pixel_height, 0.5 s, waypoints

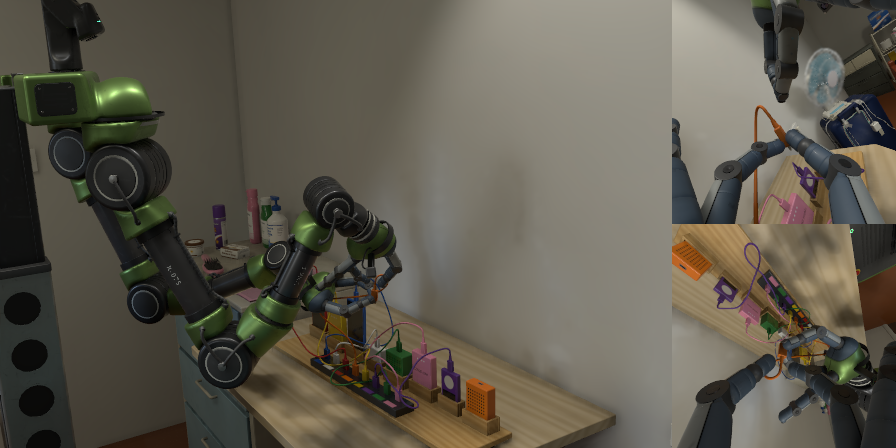R 49 430 1345, 2 84 54, -100 3 -1, 58, tips 0 -18 146, 12 102 130, -12 11 146. L 40 471 1388, 88 -6 -47, -31 68 -67, 48, tips 0 10 147, 12 -103 128, -12 -6 144. Base. Camera 748, -1 23 97, 100 5 0

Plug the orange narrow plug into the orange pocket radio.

R372281317501500500501t500500500i500501498m500500499 L367294277500500500484t500490497i500500500m500519489
